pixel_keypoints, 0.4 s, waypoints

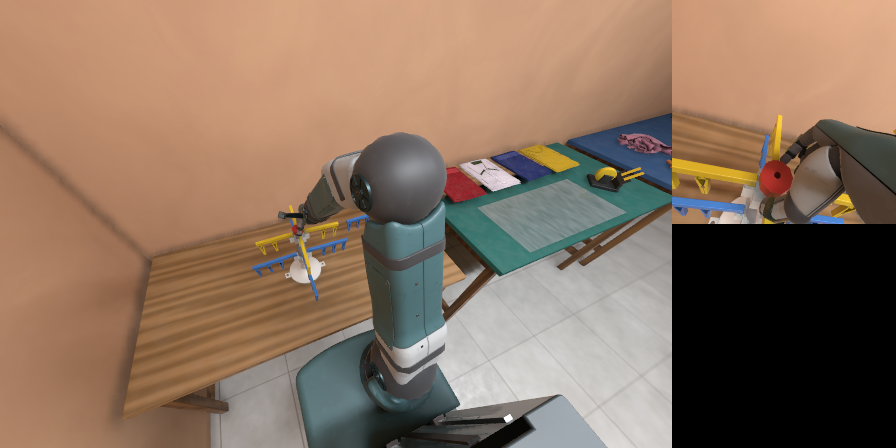R -133 16 797, -34 67 66, -2 -70 71, 31, tips 13 15 124, 16 78 125, 6 44 72. Base. Head -20 48. Camera 881, 0 -68 -74

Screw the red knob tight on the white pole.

R465465499462511505461499495t501500500i500500500m500500503 B500500500 E501500
